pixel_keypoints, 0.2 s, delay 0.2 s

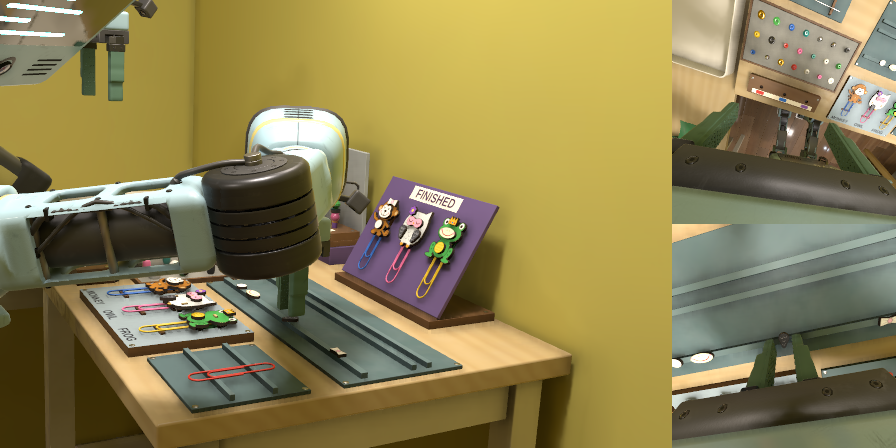R -58 102 1089, -5 98 21, 48 21 -85, 22. L -367 -209 1324, -5 98 20, 57 19 -80, 110. Base. Camera 346, 5 -98 -20

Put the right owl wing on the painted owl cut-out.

R457493501446622501461636501 L266182500 B500500500
